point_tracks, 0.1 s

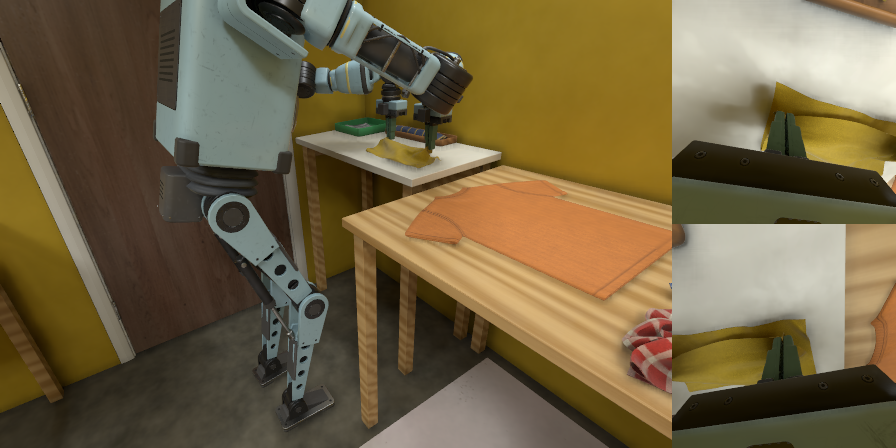R 292 -244 1083, 6 89 45, 54 35 -77, 2. L 193 -312 1235, 5 90 43, 53 34 -78, 2. Base. Camera 1127, -6 -89 -44
0: (431.8, 103.8, 1.030)
1: (426.5, 143.6, 1.092)
2: (431.9, 144.9, 1.075)
10: (390.2, 99.0, 1.183)
11: (391.7, 135.3, 1.226)
12: (387.7, 134.3, 1.243)
base: (0.000, 0.000, 0.000)

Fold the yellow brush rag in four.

0: (433.8, 108.0, 1.041)
1: (428.8, 147.2, 1.103)
2: (433.6, 148.4, 1.087)
10: (392.3, 102.7, 1.194)
11: (393.7, 138.4, 1.239)
12: (390.0, 137.6, 1.255)
